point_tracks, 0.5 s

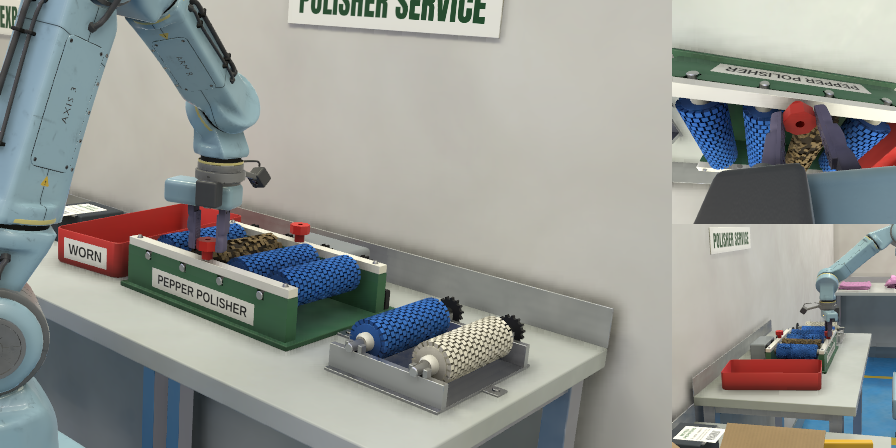R -168 27 1205, -7 97 22, -94 -14 31, 31. Camera 404, 7 -97 -22
0: (220.0, 158.1, 1.178)
1: (232.8, 244.5, 1.197)
2: (200.6, 239.3, 1.212)

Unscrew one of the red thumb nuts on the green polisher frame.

0: (221.2, 157.8, 1.181)
1: (225.1, 242.0, 1.207)
2: (210.1, 240.7, 1.208)
